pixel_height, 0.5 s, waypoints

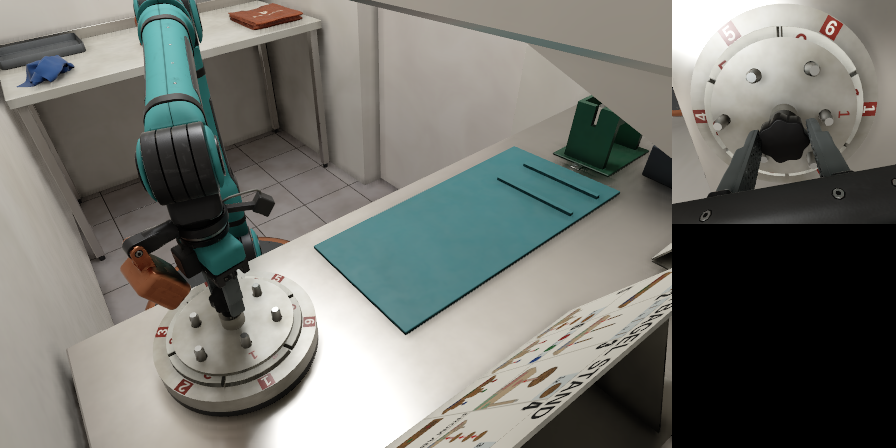R -196 475 455, 0 100 0, 67 0 -74, 46. Camera 583, -5 61 79, 100 7 0

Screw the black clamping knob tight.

R225296108500641500490
